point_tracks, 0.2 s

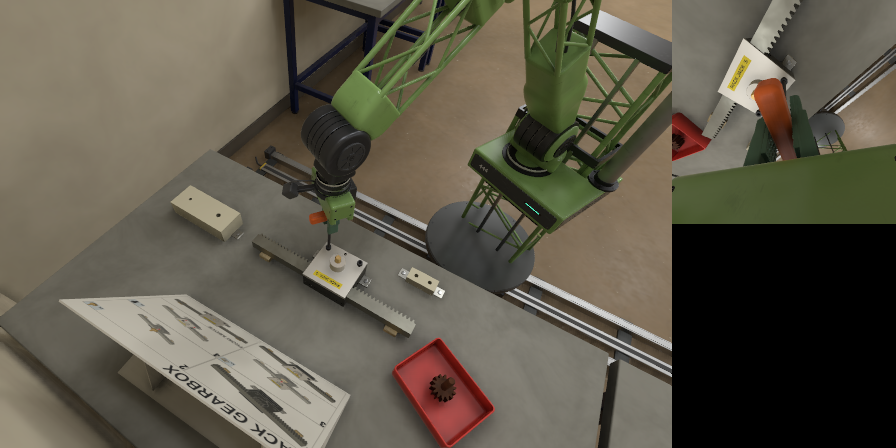R -13 8 776, -5 59 80, -36 -76 54, 17. Base. Camera 763, 4 -59 -81
0: (331.4, 189.7, 0.680)
1: (332.1, 233.2, 0.766)
2: (326.1, 220.2, 0.786)
base: (0.000, 0.000, 0.000)

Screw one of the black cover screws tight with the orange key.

0: (331.0, 191.5, 0.684)
1: (330.4, 231.5, 0.775)
2: (327.1, 224.4, 0.786)
